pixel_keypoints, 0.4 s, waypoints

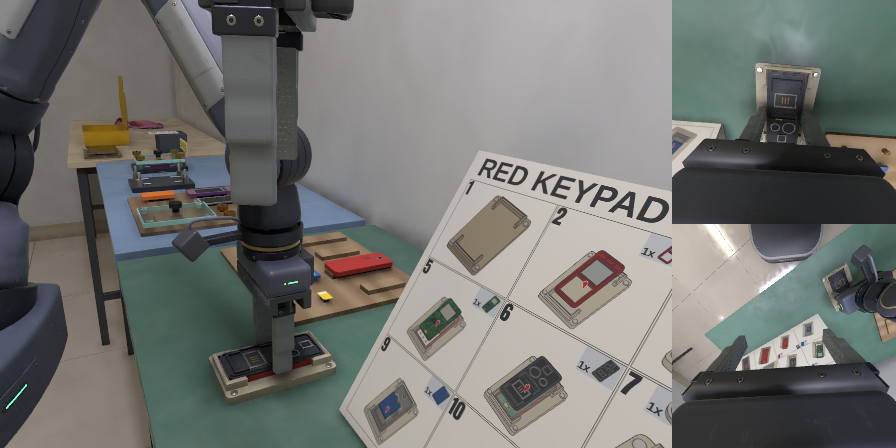R -38 -40 275, -3 95 31, 0 -31 95, 110. L -73 143 541, -3 95 31, -47 -29 84, 50. Base. Camera 336, 3 -95 -31

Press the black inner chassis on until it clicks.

L435534499425655502448703495 B500500500
